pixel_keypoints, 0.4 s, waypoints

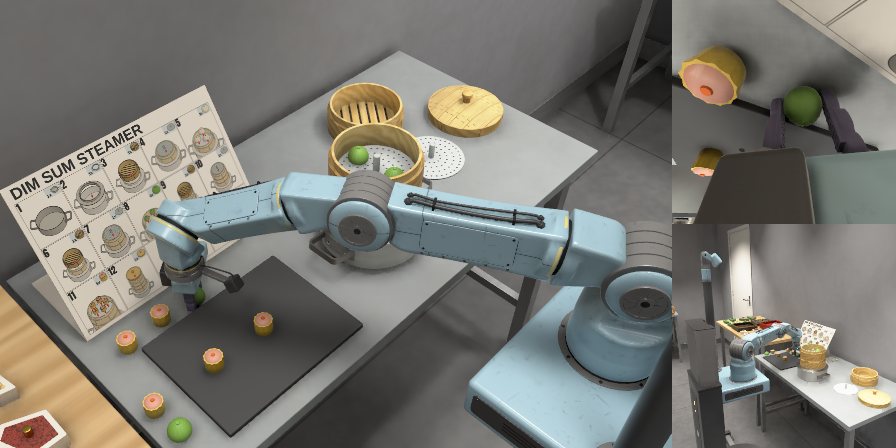R -263 144 1375, -1 72 70, 8 -70 71, 37. Base. Camera 1085, 1 -71 -70

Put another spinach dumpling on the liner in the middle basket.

R348534487354618489360586487 B500500500
